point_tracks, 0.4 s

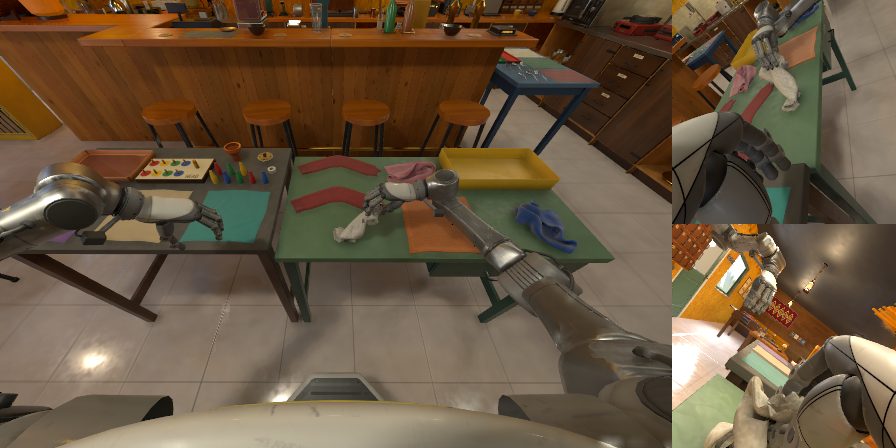R 117 -38 739, -59 52 61, -80 -36 -47, 5, tips 17 43 134, 25 63 135, 6 65 135, -11 60 131. L -342 41 561, 0 64 77, -87 38 -32, 69, tips 12 -8 134, 25 -94 135, 7 -93 135, -11 -94 131. Base. Head 0 50. Camera 1457, 0 -64 -77
0: (398.4, 189.1, 0.665)
1: (373.3, 212.9, 0.744)
2: (367.7, 209.9, 0.733)
3: (0.017, 0.043, 0.134)
4: (0.025, 0.063, 0.135)
5: (0.006, 0.065, 0.135)
6: (-0.011, 0.060, 0.131)
10: (171.6, 205.9, 0.469)
11: (178.9, 246.7, 0.547)
12: (216.8, 232.3, 0.576)
13: (0.012, -0.008, 0.134)
14: (0.025, -0.094, 0.135)
15: (0.007, -0.093, 0.135)
16: (-0.011, -0.094, 0.131)
base: (0.000, 0.000, 0.000)
head: (-0.002, 0.871)

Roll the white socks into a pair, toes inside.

0: (403.7, 186.1, 0.629)
1: (370.6, 205.5, 0.703)
2: (366.8, 201.9, 0.693)
3: (0.017, 0.047, 0.133)
4: (0.025, 0.060, 0.135)
5: (0.006, 0.064, 0.134)
10: (171.6, 205.9, 0.469)
11: (178.9, 246.7, 0.547)
12: (216.8, 232.3, 0.575)
13: (0.011, -0.008, 0.134)
16: (-0.011, -0.095, 0.131)
